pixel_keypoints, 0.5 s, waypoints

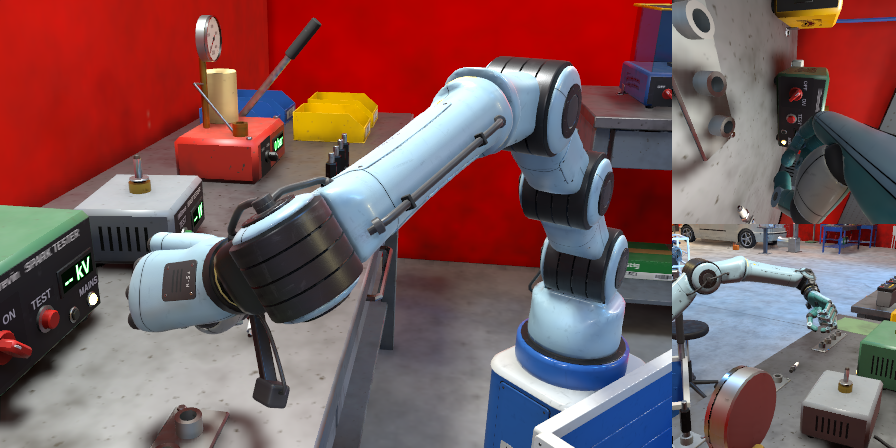R -145 99 701, 3 25 97, -100 -1 3, 1, tips 20 42 129, 22 69 129, 8 52 87, -12 48 77, -25 47 70. Camera 434, 0 -94 -35

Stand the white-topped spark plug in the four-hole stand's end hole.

R392545707422574676396573676t501491500i499509500m500500501r500500501l500500501
